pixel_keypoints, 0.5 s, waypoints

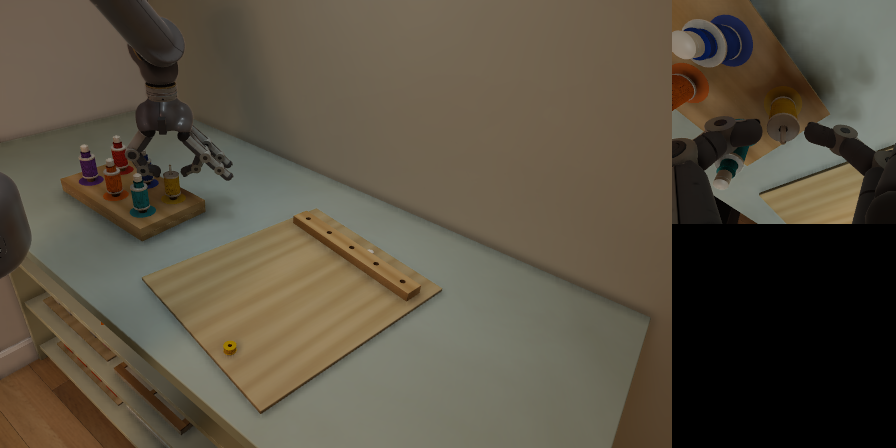R -367 -110 1070, -8 84 53, 97 -5 22, 40, tips 0 -33 157, 30 123 159, 0 30 160, -30 122 160. Base. Camera 606, 8 -84 -53

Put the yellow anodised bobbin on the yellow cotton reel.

R332323427325407433351406431t500505501i500501499m500494500r500502498 B500500500
